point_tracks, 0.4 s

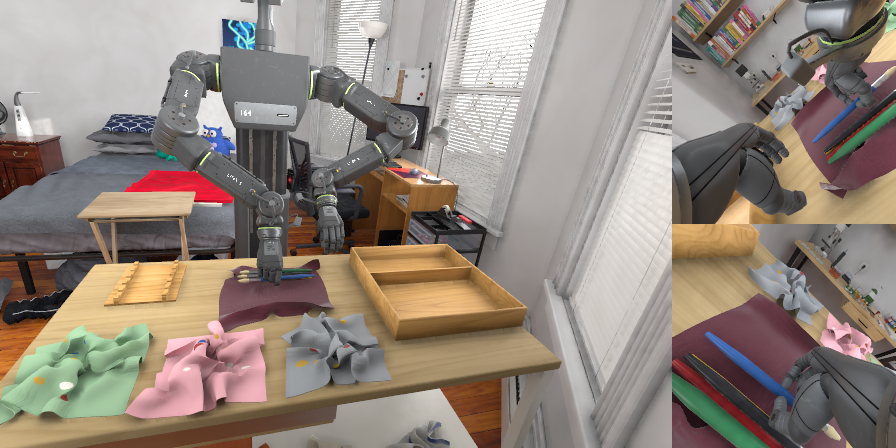R -162 153 891, -12 85 51, 22 53 -82, 3, tips 14 27 90, 16 48 92, 6 38 54, -8 35 48, -18 35 44. L -30 66 967, -4 98 21, -26 -21 94, 44, tips 13 -11 105, 18 -67 105, 3 -68 105, -11 -68 102, -23 -70 91. Base. Camera 499, 8 -93 -37
0: (275.3, 243.5, 0.830)
1: (273.7, 277.6, 0.901)
2: (274.3, 283.4, 0.882)
3: (0.014, 0.027, 0.090)
4: (0.016, 0.048, 0.092)
5: (0.006, 0.038, 0.054)
6: (-0.008, 0.035, 0.048)
7: (-0.018, 0.035, 0.044)
10: (325.9, 204.8, 0.942)
11: (322.0, 243.0, 0.997)
12: (327.3, 249.1, 0.937)
13: (0.013, -0.011, 0.105)
14: (0.018, -0.067, 0.105)
15: (0.003, -0.068, 0.105)
16: (-0.011, -0.068, 0.102)
17: (-0.023, -0.070, 0.091)
base: (0.000, 0.000, 0.000)

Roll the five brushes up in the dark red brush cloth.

0: (275.2, 248.9, 0.833)
1: (273.5, 282.6, 0.903)
2: (274.0, 287.8, 0.887)
3: (0.015, 0.031, 0.089)
4: (0.016, 0.044, 0.090)
14: (0.018, -0.068, 0.105)
16: (-0.010, -0.068, 0.102)
